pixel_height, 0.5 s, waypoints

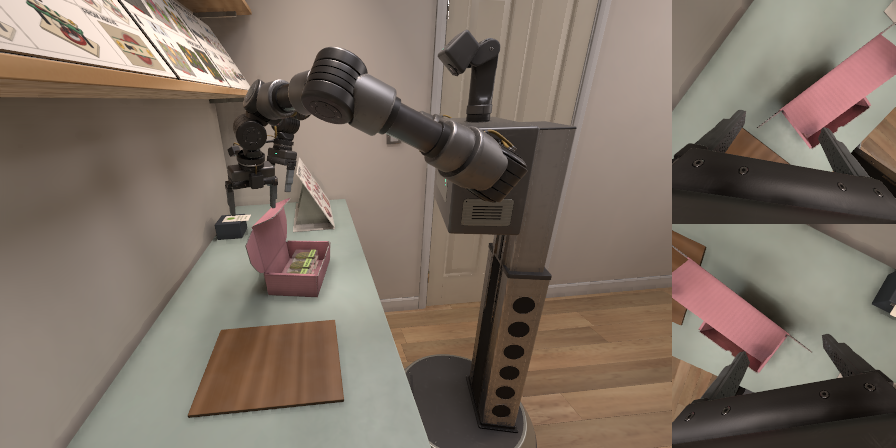R -209 265 1038, -19 97 -15, -67 -2 74, 102. L -241 265 815, -15 97 19, 85 3 53, 102. Base. Camera 552, -2 37 93, 100 5 0

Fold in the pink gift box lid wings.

R280201228500500500500 L256225229500500500500 B500500500
